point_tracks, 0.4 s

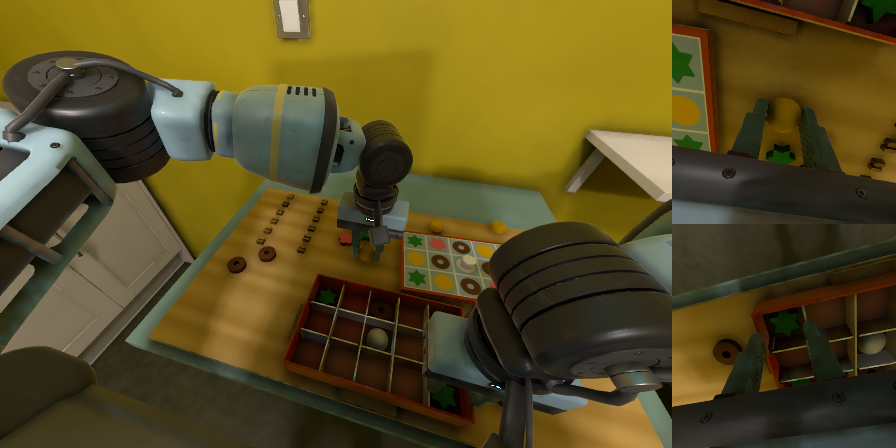R 143 196 287, 1 73 69, -96 -18 20, 39. L 61 54 471, 0 72 69, -96 -19 19, 32. Base. Head 15 44. Camera 408, 0 -72 -69
0: (501.8, 349.9, 0.204)
1: (480.8, 393.9, 0.281)
2: (428.9, 378.3, 0.293)
10: (372.7, 203.0, 0.388)
11: (353.0, 247.7, 0.476)
12: (378.8, 253.2, 0.466)
base: (0.000, 0.000, 0.000)
head: (0.270, 0.762)

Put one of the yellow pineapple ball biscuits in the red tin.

0: (541.2, 344.9, 0.201)
1: (509.1, 390.7, 0.278)
2: (455.5, 375.1, 0.289)
10: (368.2, 208.9, 0.323)
11: (346.5, 259.6, 0.410)
12: (376.0, 266.2, 0.401)
